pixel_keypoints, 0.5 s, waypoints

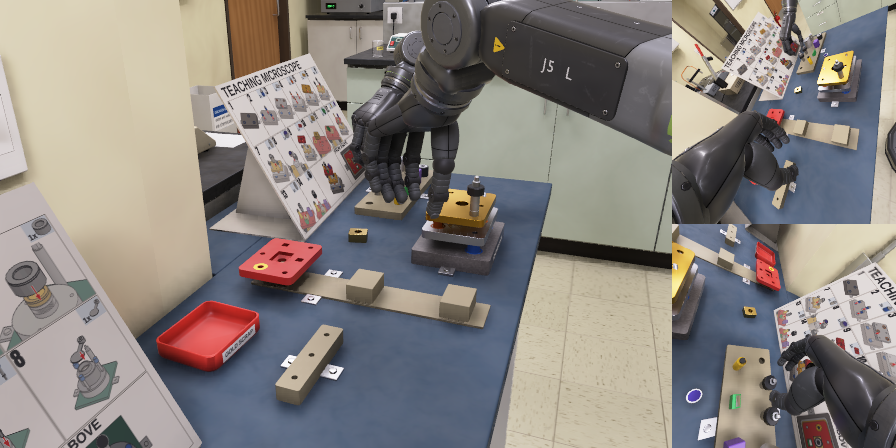R 84 -129 1178, 3 92 40, -80 26 -55, 40, tips 15 19 124, 24 74 126, 6 74 125, -10 40 66, -22 39 59. L 95 -30 662, 2 92 40, 38 36 -85, 36, tips 15 -21 124, 21 -72 125, 4 -72 125, -12 -73 122, -27 -75 109. Base. Camera 439, -2 -92 -40

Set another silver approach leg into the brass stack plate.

R541342515551425513530434516t500500500i500501500m500500500r500500500l500500500 L586298500595470503572448498t500500500i500500500m500501500r500500500l500500500 B500500500
